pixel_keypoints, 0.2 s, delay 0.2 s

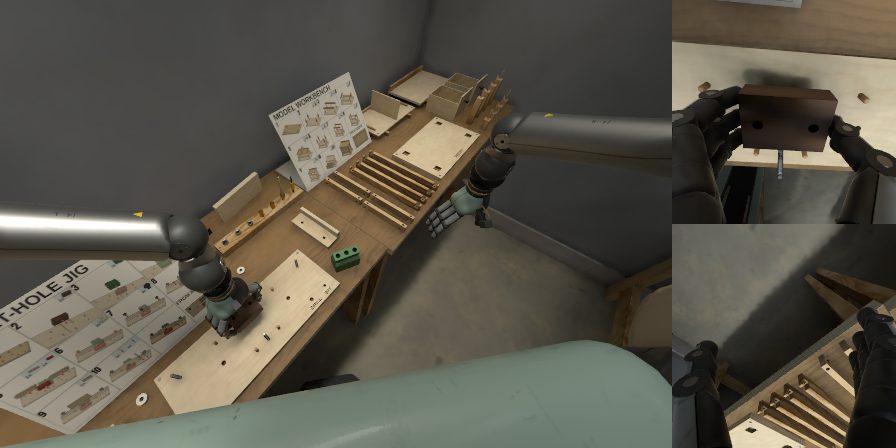R 354 2 761, 0 59 80, -99 13 -9, 126, tips 0 -75 145, 23 74 147, 0 74 147, -23 74 147. L -239 223 655, 1 60 80, 65 -61 45, 74, tips 0 48 145, 23 -44 147, 0 -44 147, -23 -44 147. Base. Head -9 53. Camera 735, 0 -59 -80

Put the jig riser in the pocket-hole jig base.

R635459500640495500594504500t500500500i500500500m500500500r500500500 L390604513419614506394649517t500476497i500513499m500513499r500513499 B500500500
